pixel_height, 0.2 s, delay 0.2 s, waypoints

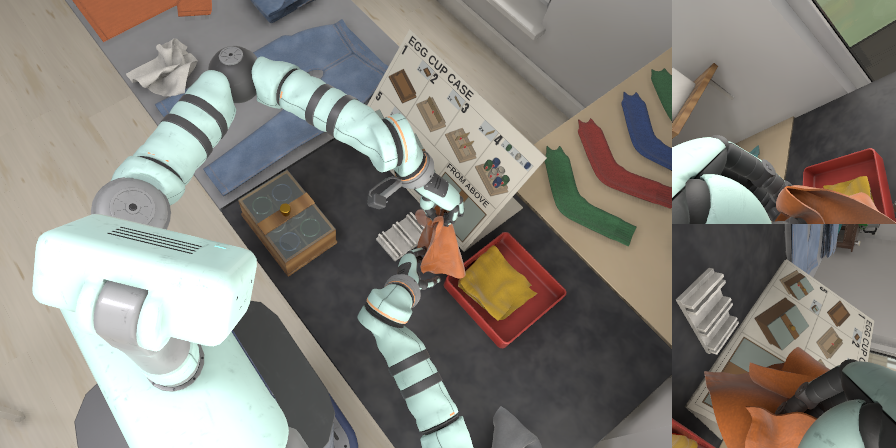R 187 1055 403, 77 62 16, -20 0 98, 18, tips 13 24 105, 18 54 105, 3 56 105. L 174 905 447, 3 100 -1, -96 4 29, 0, tips 13 -37 102, 19 -49 105, 4 -50 105. Base. Camera 1228, 0 90 43, 100 0 0

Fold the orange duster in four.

R432271173500500500493t500506498i500494499m501498499 L436217323500501500499t501489496i499508497m500503498 B500500500
